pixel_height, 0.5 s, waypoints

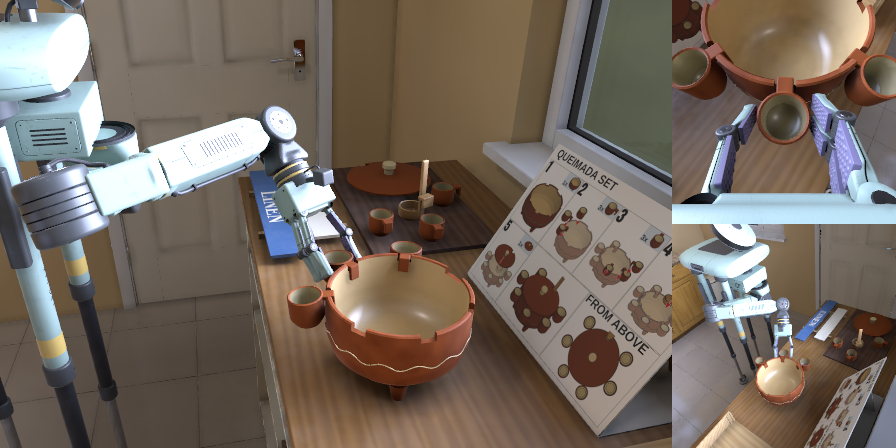R 6 503 822, 47 73 -49, -72 0 -69, 62. Base. Camera 629, 0 47 88, 100 -1 0

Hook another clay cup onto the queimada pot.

R342215188500495500508 B500500500
